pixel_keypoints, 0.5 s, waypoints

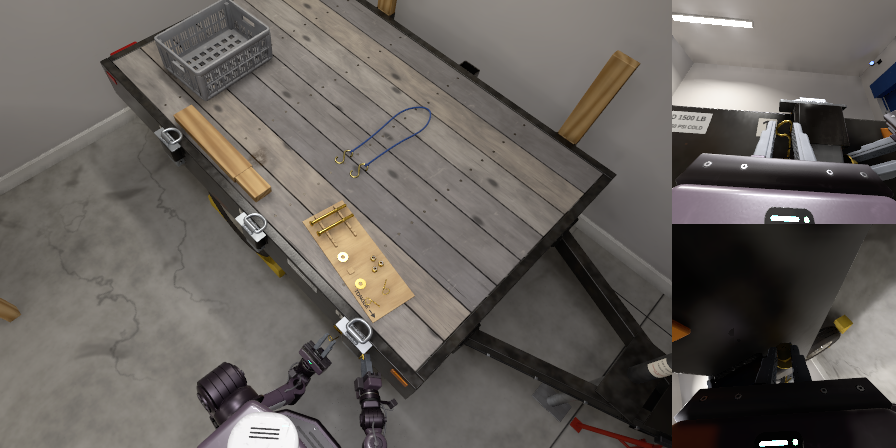R 102 471 1583, -5 -70 71, -36 68 64, 18. L -24 402 1579, 52 -75 -41, 69 65 -32, 23. Base. Camera 2246, 4 -48 -88

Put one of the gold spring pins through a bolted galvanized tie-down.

R533742494528694506525699496 L476704506494674509491669504 B500500500
